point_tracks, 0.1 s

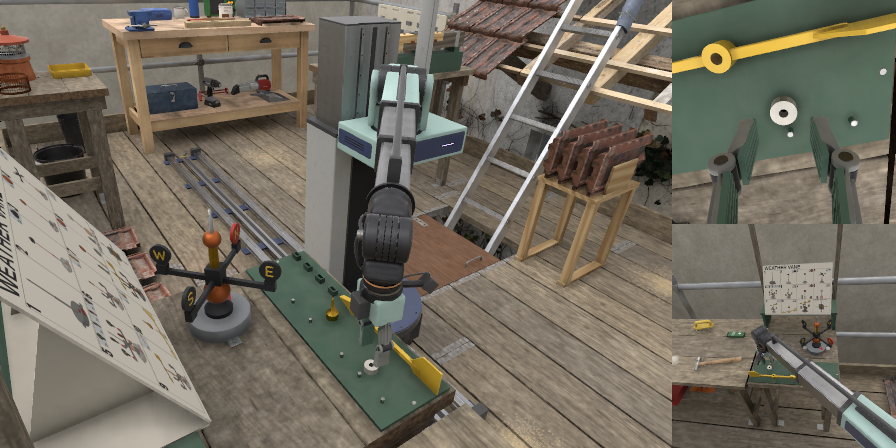R 67 217 823, -5 86 51, 42 48 -77, 42. Base. Camera 1424, 5 -86 -51
0: (379.4, 293.1, 0.762)
1: (364.7, 335.0, 0.847)
2: (381.6, 358.9, 0.799)
base: (0.000, 0.000, 0.000)

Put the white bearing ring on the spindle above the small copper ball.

0: (377.9, 300.2, 0.770)
1: (363.4, 341.0, 0.855)
2: (380.1, 365.1, 0.807)
